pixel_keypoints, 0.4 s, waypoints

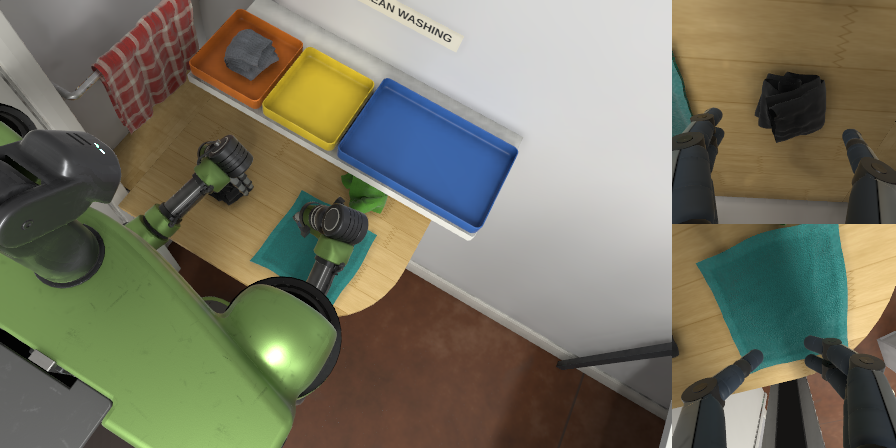R -59 34 1206, -11 36 93, 74 65 -16, 45, tips 0 -32 146, 12 30 147, -12 30 147. L -301 -135 1288, -3 24 97, -84 -53 11, 126, tips 0 75 145, 12 -74 147, -12 -74 146. Base. Camera 1284, 11 -36 -93

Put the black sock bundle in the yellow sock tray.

R480493500t500500500i500500500m500500500 L378396503364402502409442504t500500500i500500500m500501500 B500500500
